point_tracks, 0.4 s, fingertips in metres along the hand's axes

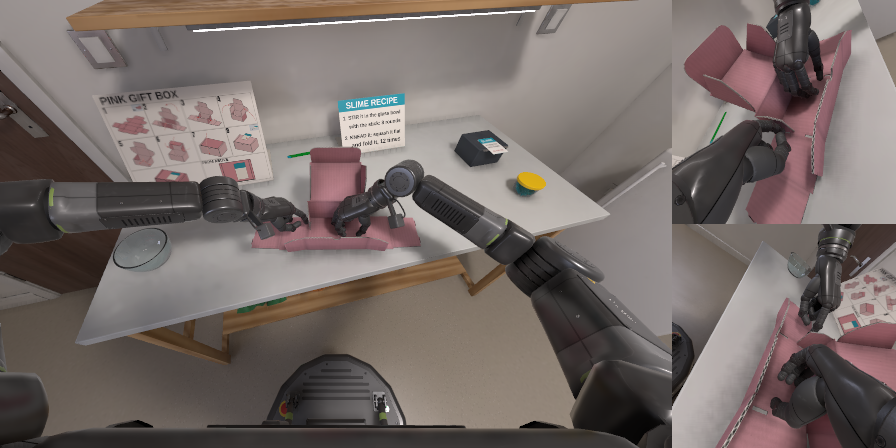R 43 24 634, 0 61 79, -100 -7 6, 27, tips 15 26 123, 21 66 124, 4 69 124, -13 73 122, -27 74 110. L -136 22 618, 0 62 79, -67 59 -46, 0, tips 33 -78 95, 28 -109 122, 5 -40 64, -10 -37 59, -22 -37 55. Base. Head 0 48. Camera 1331, 0 -62 -79
0: (352.6, 202.5, 0.539)
1: (358.3, 232.0, 0.632)
2: (341.8, 230.8, 0.635)
3 thumb: (0.015, 0.026, 0.123)
4 index: (0.021, 0.066, 0.124)
5 middle: (0.004, 0.069, 0.124)
6 ring: (-0.013, 0.073, 0.122)
7 little: (-0.027, 0.074, 0.110)
10: (277.1, 200.9, 0.523)
11: (283.0, 233.2, 0.613)
12: (288.6, 228.9, 0.622)
13 thumb: (0.033, -0.078, 0.095)
14 index: (0.028, -0.109, 0.122)
15 middle: (0.005, -0.040, 0.064)
16 ring: (-0.010, -0.037, 0.059)
17 little: (-0.022, -0.037, 0.055)
base: (0.000, 0.000, 0.000)
head: (0.002, 0.830)

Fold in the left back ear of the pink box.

0: (353.0, 207.1, 0.550)
1: (359.8, 235.7, 0.643)
2: (341.4, 234.3, 0.647)
3 thumb: (0.015, 0.023, 0.124)
4 index: (0.021, 0.071, 0.125)
5 middle: (0.004, 0.071, 0.125)
10: (294.7, 193.9, 0.537)
11: (297.9, 226.6, 0.627)
12: (303.2, 222.4, 0.636)
13 thumb: (0.033, -0.078, 0.094)
14 index: (0.029, -0.110, 0.121)
17 little: (-0.021, -0.037, 0.055)
head: (0.004, 0.832)
